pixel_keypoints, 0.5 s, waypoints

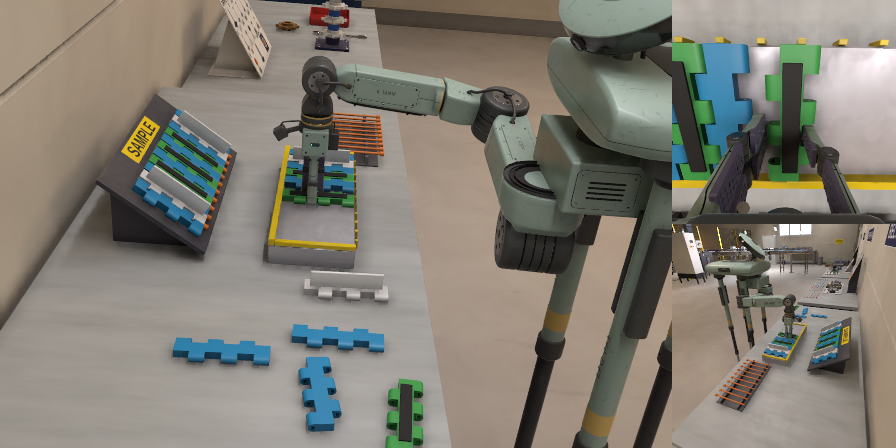R -50 -70 1639, -7 88 47, 0 47 -88, 41. Base. Camera 769, 7 -88 -47

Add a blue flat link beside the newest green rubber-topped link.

R477345471473419472472437471 B500500500
